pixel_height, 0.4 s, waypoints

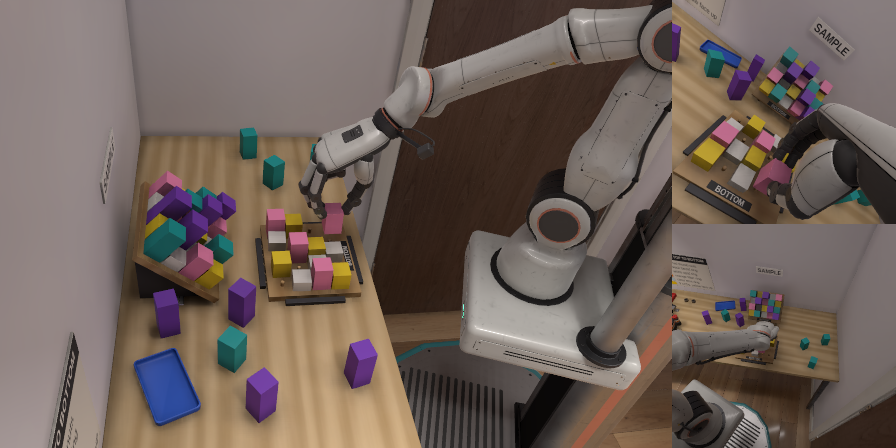R 91 771 935, -2 100 -1, -98 -3 -19, 30, tips 22 42 176, 34 93 178, 9 93 178, -14 60 80, -31 59 72. Base. Camera 892, 8 66 75, 99 -12 0

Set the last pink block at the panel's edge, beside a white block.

R332214097500500502485t503531489i498485496m499485494r500500500l501500500 B500500500
